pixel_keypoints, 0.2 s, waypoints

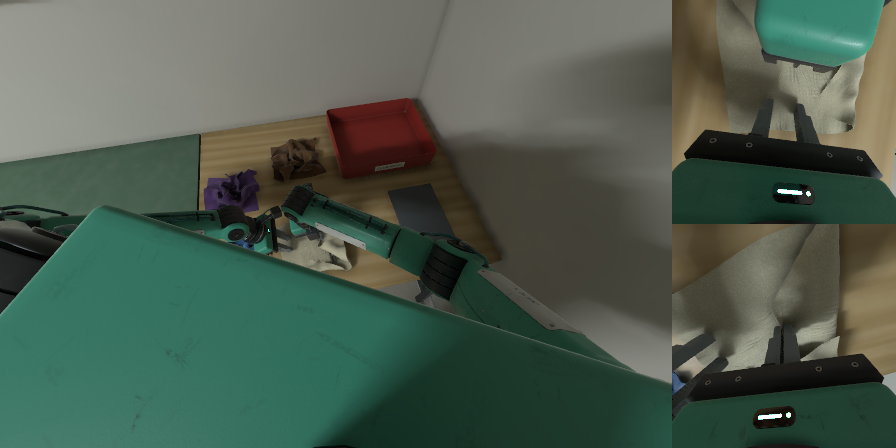R -54 38 837, 17 42 89, 96 -26 -6, 2. L -152 61 830, 52 30 80, 20 87 -46, 30. Base. Head 18 62. Camera 779, 0 -47 -88

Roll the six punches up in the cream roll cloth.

R472492501478518501487514500 L422513503452539503450518503 E499500
